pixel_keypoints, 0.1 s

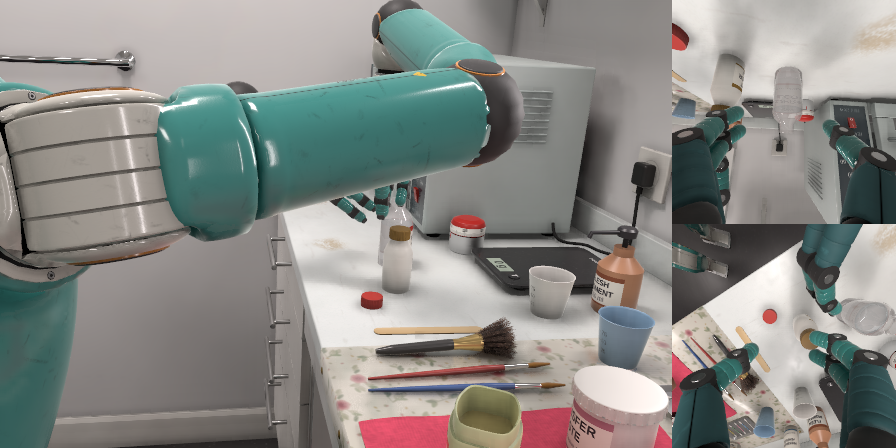R 73 -33 899, -5 95 30, 28 -27 92, 55, tips 0 -37 145, 12 36 146, -12 36 147. L 30 -38 1019, 74 57 35, -20 -31 93, 86, tips 0 52 146, 12 -51 146, -12 -51 147. Camera 384, 5 -95 -30

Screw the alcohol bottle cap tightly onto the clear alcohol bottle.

R552344490553484487540461494t500500500i500500501m500500500 L470402508517456511535485508t500500500i500500500m500499500
